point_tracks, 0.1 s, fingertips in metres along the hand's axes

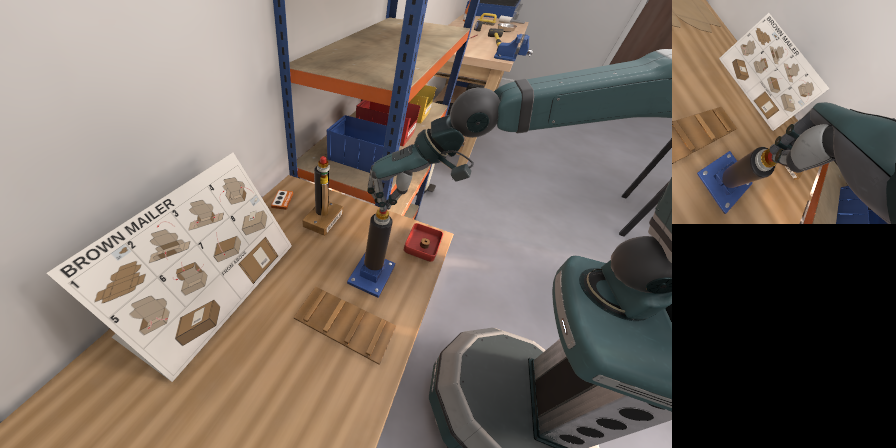R 104 -43 638, -4 72 70, -98 -18 12, 0, tips 14 42 124, 23 49 125, 6 48 122. Base. Camera 1440, 3 -72 -70
0: (394.2, 153.1, 0.555)
1: (388.8, 203.7, 0.637)
2: (379.4, 202.1, 0.639)
3 thumb: (0.014, 0.042, 0.124)
4 index: (0.023, 0.049, 0.125)
5 middle: (0.006, 0.048, 0.122)
base: (0.000, 0.000, 0.000)

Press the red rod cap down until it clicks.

0: (392.2, 157.2, 0.561)
1: (387.8, 206.8, 0.643)
2: (378.5, 205.3, 0.646)
3 thumb: (0.016, 0.046, 0.122)
4 index: (0.023, 0.051, 0.125)
5 middle: (0.006, 0.054, 0.124)
